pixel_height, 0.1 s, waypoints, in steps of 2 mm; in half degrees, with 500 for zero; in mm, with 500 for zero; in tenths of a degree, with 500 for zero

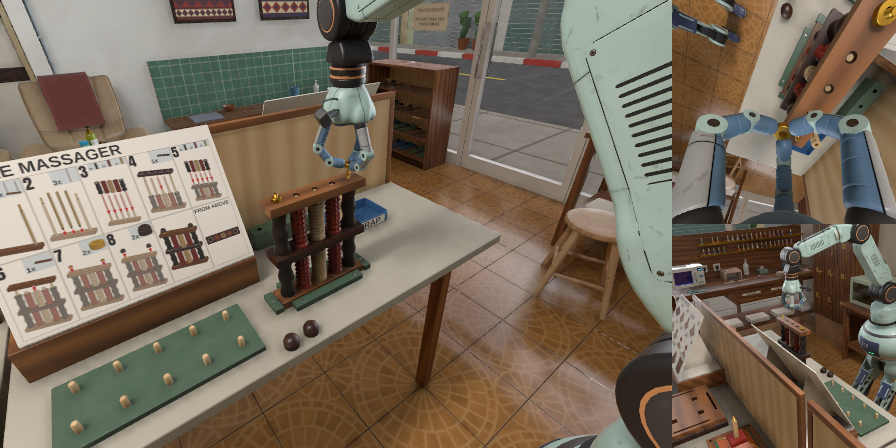R 18 253 610, 0 100 -1, -54 1 84, 15, tips 0 -16 131, 13 7 130, -14 8 130. Base. Camera 1360, -1 53 85, 100 2 0

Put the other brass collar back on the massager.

R347153561500499500486t500503499i496498498m503499498 B500500500
